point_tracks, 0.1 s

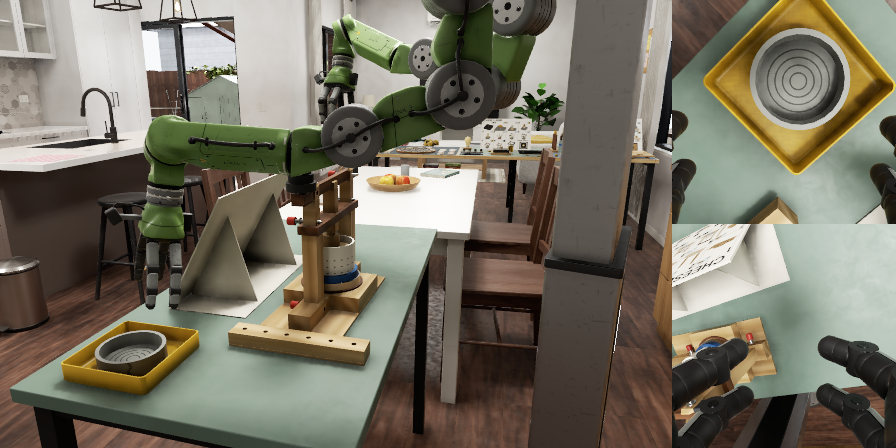R -2 -289 1409, -13 99 5, 54 3 84, 45, tips 18 -30 147, 18 30 147, -18 30 147, -18 -30 146. L -318 110 875, -16 97 16, -48 -22 85, 126, tips 18 70 146, 18 -71 146, -18 -71 147, -18 71 147. Base. Camera 479, -2 -96 -26
0: (339.7, 78.2, 1.403)
1: (327.9, 118.5, 1.382)
2: (340.4, 123.1, 1.436)
3: (0.018, -0.030, 0.147)
4: (0.018, 0.030, 0.147)
5: (-0.018, 0.030, 0.147)
6: (-0.018, -0.030, 0.146)
10: (161.4, 219.0, 0.856)
11: (147.9, 272.8, 0.937)
12: (161.8, 300.1, 0.814)
13: (0.018, 0.070, 0.146)
14: (0.018, -0.071, 0.146)
15: (-0.018, -0.071, 0.147)
16: (-0.018, 0.071, 0.147)
base: (0.000, 0.000, 0.000)

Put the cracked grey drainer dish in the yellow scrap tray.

done
